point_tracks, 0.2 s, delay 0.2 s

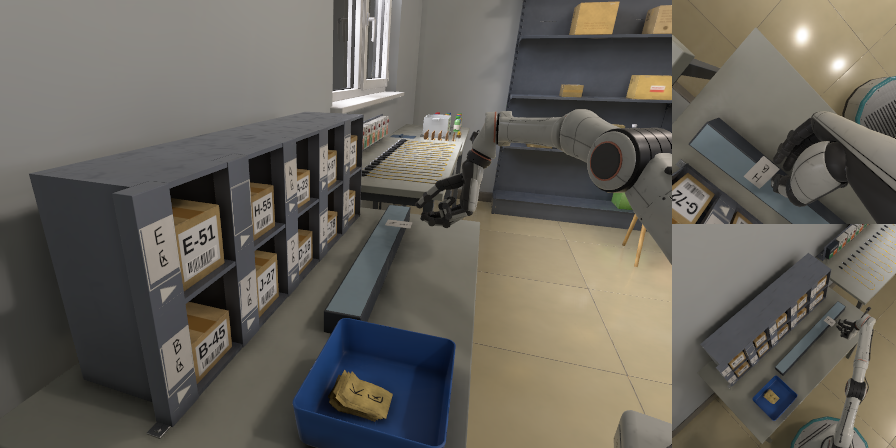R 259 -42 1176, -86 37 34, 46 86 24, 16, tips 21 48 176, 34 85 178, 9 85 178, -14 57 94, -30 55 85. Base. Camera 485, 1 -93 -36
0: (464.2, 192.2, 1.135)
1: (421.5, 203.2, 1.171)
2: (426.6, 214.0, 1.180)
3: (0.021, 0.048, 0.176)
4: (0.034, 0.085, 0.178)
5: (0.009, 0.085, 0.178)
6: (-0.014, 0.057, 0.094)
7: (-0.030, 0.055, 0.085)
base: (0.000, 0.000, 0.000)

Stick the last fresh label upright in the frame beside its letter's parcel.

0: (460.9, 201.6, 1.148)
1: (418.7, 212.1, 1.184)
2: (423.8, 222.8, 1.193)
3: (0.021, 0.047, 0.177)
5: (0.009, 0.086, 0.178)
6: (-0.014, 0.057, 0.093)
7: (-0.029, 0.055, 0.084)
